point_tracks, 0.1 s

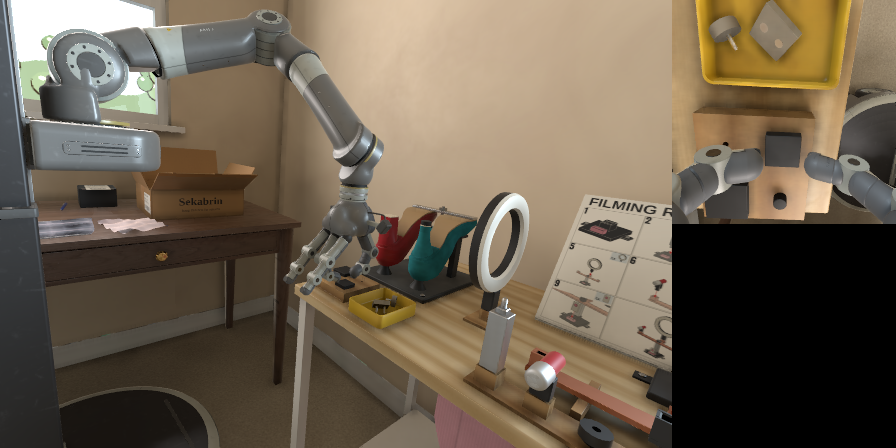R 20 119 725, -9 97 22, -77 7 -64, 32, tips 0 -29 158, 30 125 157, 0 26 160, -30 124 157. Base. Camera 312, 8 -97 -22
0: (349.4, 224.1, 0.699)
1: (352.7, 274.8, 0.742)
2: (335.0, 279.0, 0.709)
3: (0.000, -0.029, 0.158)
4: (0.030, 0.125, 0.157)
5: (0.000, 0.026, 0.160)
6: (-0.030, 0.124, 0.157)
base: (0.000, 0.000, 0.000)

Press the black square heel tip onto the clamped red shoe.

0: (348.6, 228.6, 0.701)
1: (350.9, 279.2, 0.741)
2: (335.7, 283.0, 0.713)
3: (0.000, -0.024, 0.158)
4: (0.030, 0.125, 0.156)
5: (0.000, 0.022, 0.160)
